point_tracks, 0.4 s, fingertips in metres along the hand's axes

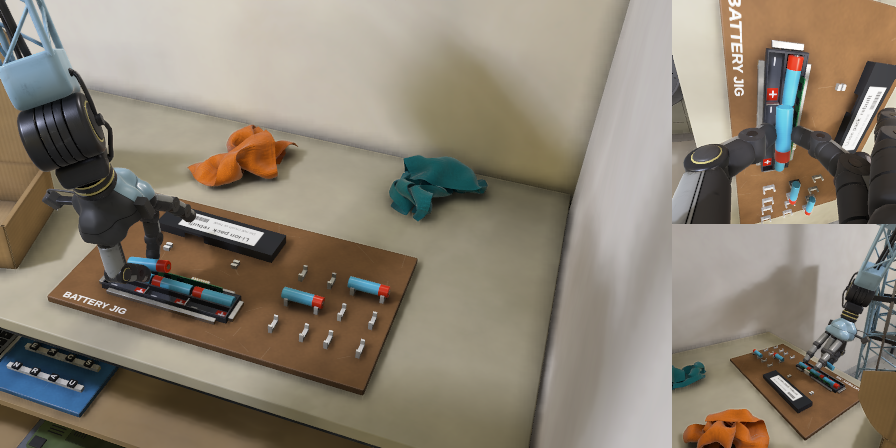R -291 55 1143, 18 61 77, 27 -78 56, 14, tips 0 -20 176, 30 108 170, 0 17 178, -30 97 176. Camera 839, 4 -79 -61
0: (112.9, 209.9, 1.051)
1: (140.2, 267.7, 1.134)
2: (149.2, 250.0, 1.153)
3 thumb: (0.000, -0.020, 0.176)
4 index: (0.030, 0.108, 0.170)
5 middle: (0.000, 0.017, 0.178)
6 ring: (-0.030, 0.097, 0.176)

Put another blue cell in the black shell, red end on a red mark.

0: (82.3, 212.3, 1.068)
1: (115.8, 264.7, 1.156)
2: (121.0, 254.1, 1.167)
3 thumb: (0.000, -0.011, 0.173)
5 middle: (0.000, 0.005, 0.173)
